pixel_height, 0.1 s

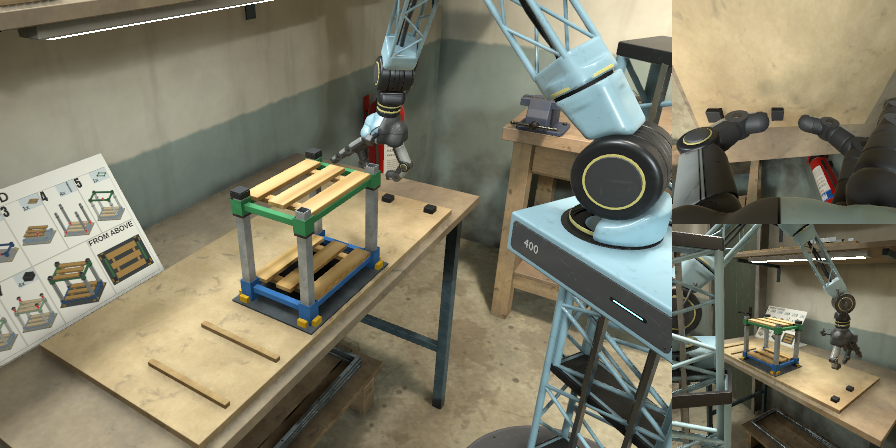R 105 599 1395, -9 99 12, -83 -14 54, 35, tips 0 -31 158, 30 125 157, 0 28 160, -30 123 159. Base. Camera 718, -1 47 88, 100 2 0

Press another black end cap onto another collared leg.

R385179087489500491500t500500499i500500500m500500500r500502498 B500500500
